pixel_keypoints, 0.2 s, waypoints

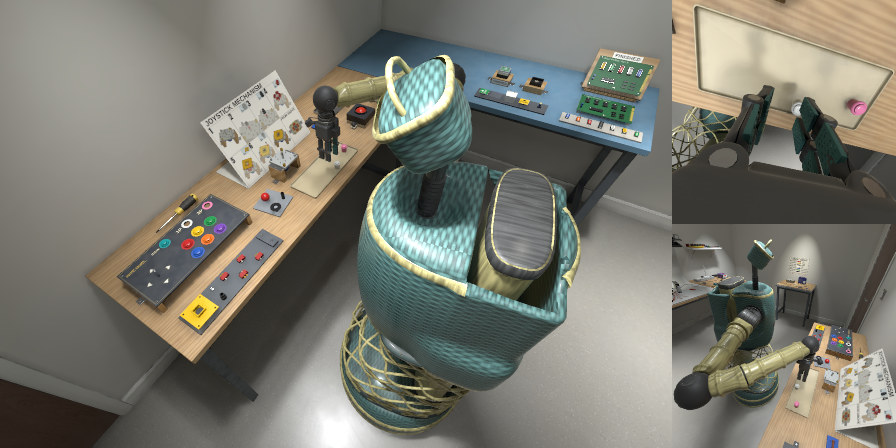R -29 -281 1335, 3 62 78, 56 -66 51, 37. Base. Camera 980, -5 -61 -79

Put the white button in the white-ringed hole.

R498357524496399524504387522
